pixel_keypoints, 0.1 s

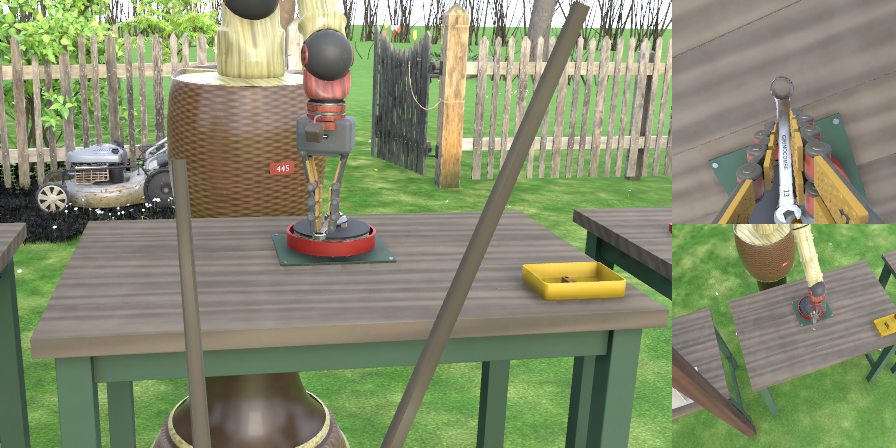R -20 -5 1388, -2 96 27, -98 -7 16, 12. Base. Camera 455, 2 -96 -27

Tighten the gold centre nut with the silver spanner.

R488392507492495508481493506 B500500500
